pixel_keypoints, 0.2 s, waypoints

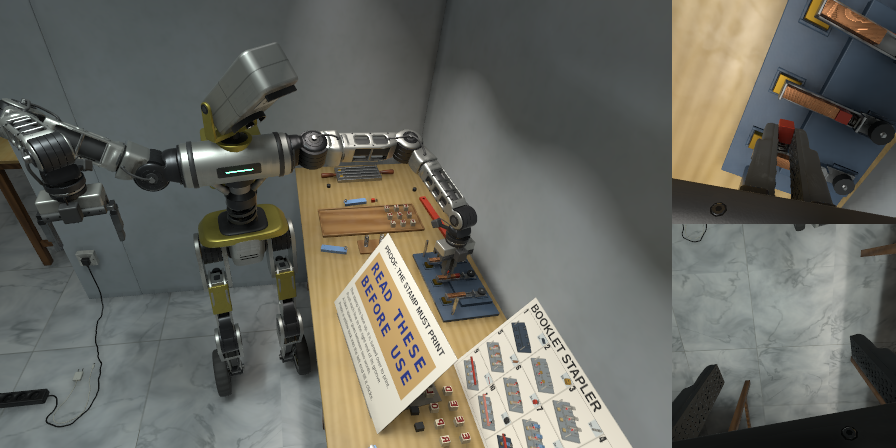R -521 32 872, -3 78 63, 95 -17 26, 110. L 351 145 1294, -4 78 62, 93 -20 31, 12. Base. Camera 1009, 4 -78 -63

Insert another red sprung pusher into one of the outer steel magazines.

L623528495617568496612573495 B500500500
